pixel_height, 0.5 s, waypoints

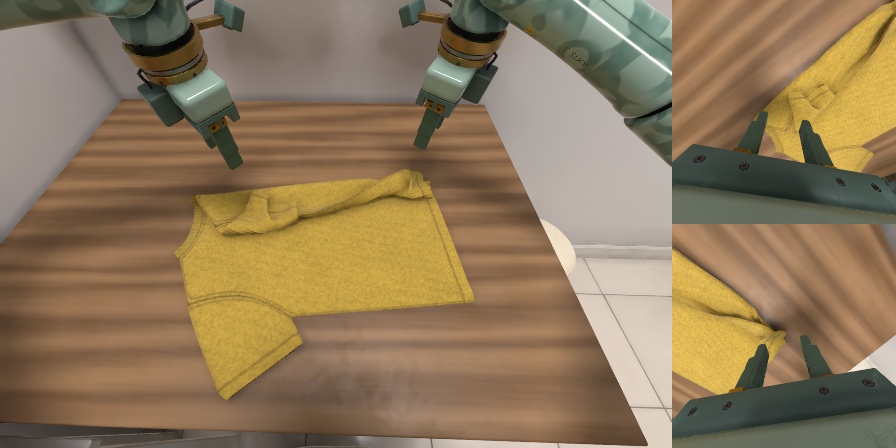R 147 277 380, -5 99 12, 54 -8 84, 45. L -160 263 318, 3 99 13, 68 7 -73, 45. Base. Head 0 54. Camera 423, 0 81 58, 100 0 0

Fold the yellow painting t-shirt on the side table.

R425141126494432489500 L237167126492568510500 B500500500
